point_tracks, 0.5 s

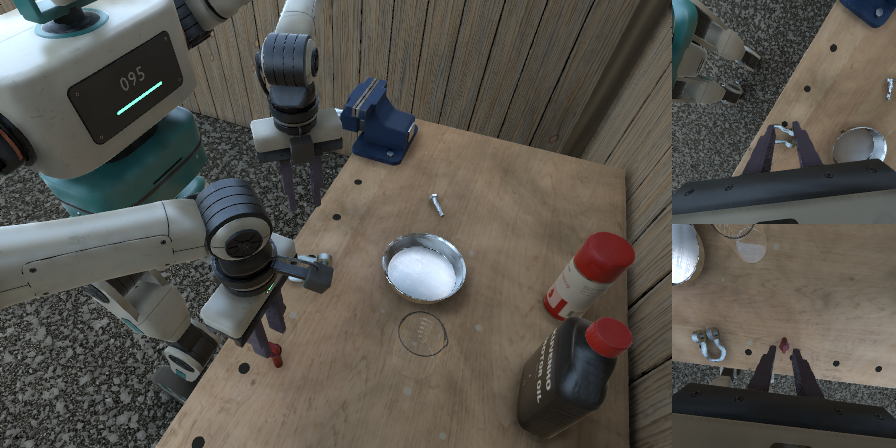R -96 163 574, 1 65 76, -43 69 -58, 30. L -56 -43 704, 1 64 76, 97 -21 16, 32. Camera 641, -1 -65 -76
0: (255.4, 293.1, 0.483)
1: (277.5, 321.2, 0.589)
2: (259.4, 350.8, 0.560)
10: (297.6, 145.4, 0.612)
11: (317.6, 196.2, 0.708)
12: (288.8, 202.0, 0.700)

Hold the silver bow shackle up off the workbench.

0: (256.2, 295.9, 0.487)
1: (278.5, 323.5, 0.593)
2: (260.5, 353.0, 0.563)
10: (277.7, 202.8, 0.632)
11: (299.9, 248.7, 0.722)
12: (271.5, 247.4, 0.724)
